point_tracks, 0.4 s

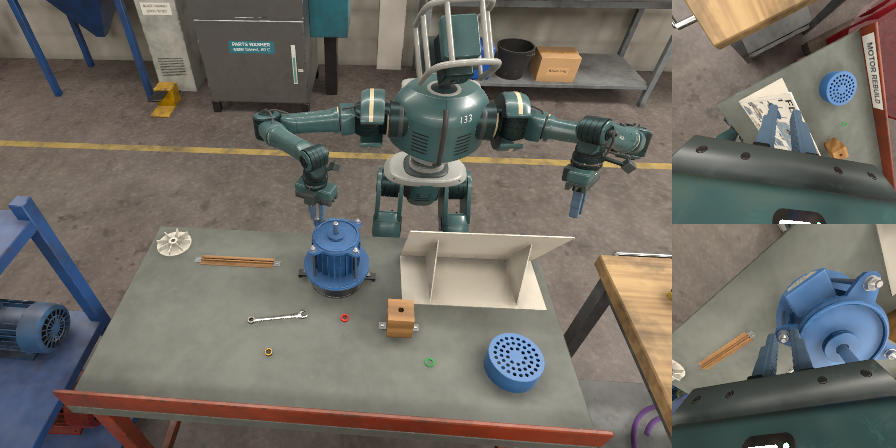R -54 -24 1284, 2 72 69, 90 29 -32, 19. L 608 -33 1104, 6 88 47, -69 38 -62, 19. Base. Camera 1839, -1 -72 -69
0: (314.7, 183.0, 1.201)
1: (310.9, 213.1, 1.291)
2: (322.6, 216.9, 1.278)
10: (585.3, 165.2, 1.047)
11: (572.5, 212.6, 1.091)
12: (577.8, 207.1, 1.116)
base: (0.000, 0.000, 0.000)

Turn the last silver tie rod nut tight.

0: (314.9, 183.9, 1.203)
1: (310.9, 215.0, 1.289)
2: (322.8, 216.3, 1.284)
